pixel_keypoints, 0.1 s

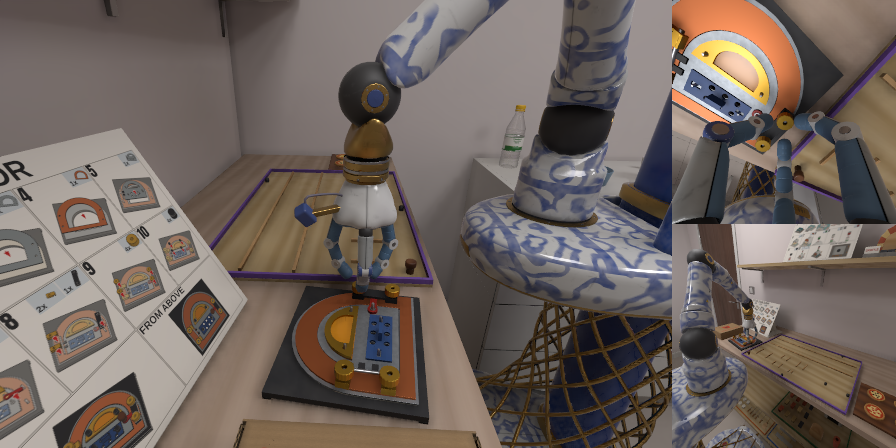R 37 75 521, -1 91 42, 0 -42 91, 29, tips 0 -22 146, 19 11 146, -19 12 146. Base. Camera 348, 1 -91 -42

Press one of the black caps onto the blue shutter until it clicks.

R527457521525582516523554522t500500500i500500500m500501500 B500500500
